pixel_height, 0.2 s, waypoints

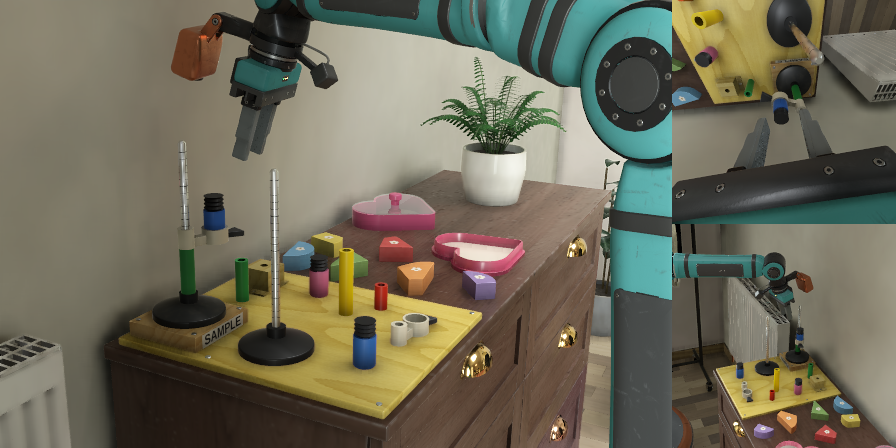R -116 223 1101, -27 96 9, -34 -1 -94, 38. Camera 493, 0 29 96, 100 -1 0

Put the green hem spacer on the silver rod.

R246151255507490521500
